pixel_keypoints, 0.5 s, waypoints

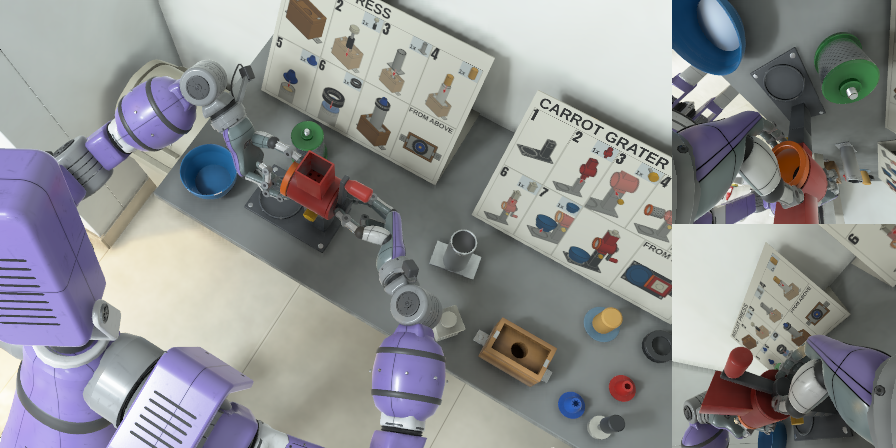R 19 -31 1294, -86 -48 19, 49 -63 61, 22, tips 15 27 124, 24 64 125, 7 66 125, -10 43 56. L -77 -88 1317, 86 48 -19, 23 -67 -71, 67, tips 16 -6 124, 24 -88 125, 6 -89 125, -10 -40 63. Base. Camera 1369, -1 -34 -94

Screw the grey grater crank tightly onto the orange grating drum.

R569523500509472500511475501t502522493i497490497m499488495r500499500 L401380501450428498463425503t500475498i499513500m501514499r500499495 B500500500
